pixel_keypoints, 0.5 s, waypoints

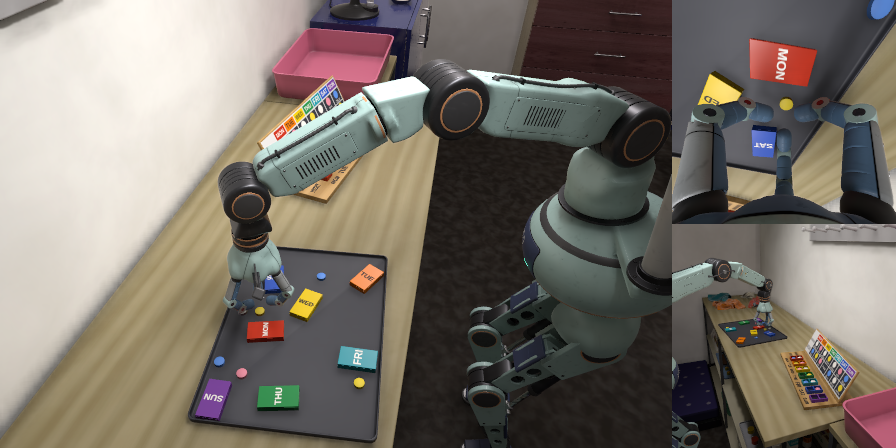R -143 143 924, 0 77 64, -95 -19 23, 27, tips 0 -21 133, 19 10 133, -18 11 133. Base. Camera 741, 0 -77 -64

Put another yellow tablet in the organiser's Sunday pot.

R417563522436635519411624520t500500500i500500500m500500500
